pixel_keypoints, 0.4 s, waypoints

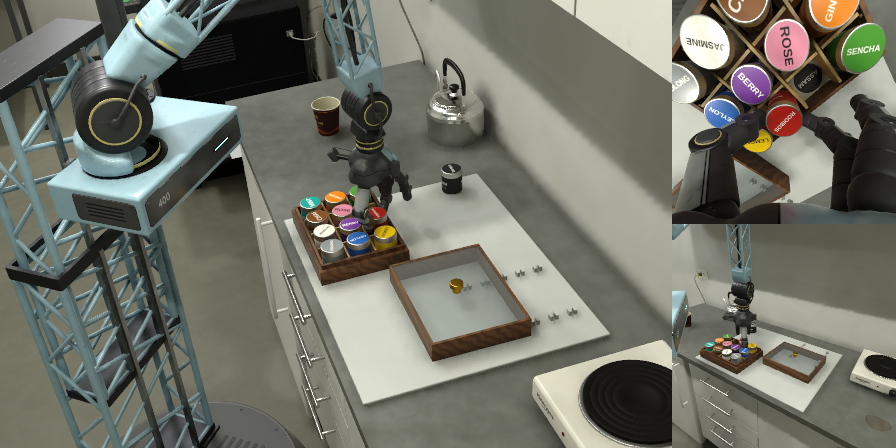R 89 -23 1969, 10 79 61, 49 -57 66, 44, tips 0 -35 176, 30 95 176, 0 32 178, -30 94 176. Base. Camera 1204, -10 -82 -57

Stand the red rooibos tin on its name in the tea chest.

R535421502534497505544478500t500515496i500500500m500478494r500500500
